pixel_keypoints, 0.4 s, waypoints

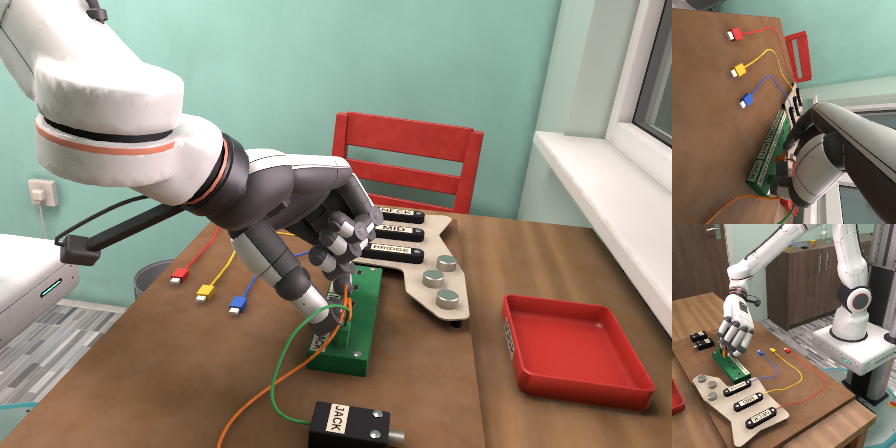R 13 82 547, 60 77 24, 17 -42 89, 10, tips 24 44 154, 25 90 156, 9 61 105, -14 57 94, -31 56 85. Base. Camera 1106, 6 -92 -40

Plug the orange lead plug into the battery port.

R474461480513634497518610498t500499500i500500500m500500500r500500499l500499500
